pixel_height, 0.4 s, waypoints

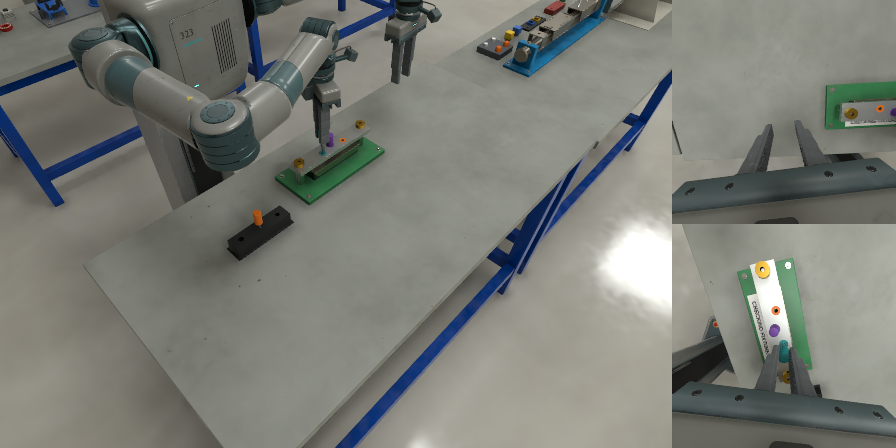R -38 710 922, 0 100 0, 41 0 -91, 18. L 181 675 1151, 0 100 0, -64 0 -77, 40. Base. Camera 843, 0 75 66, 100 0 0

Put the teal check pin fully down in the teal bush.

R321138122500500500491 L400074168 B500500500
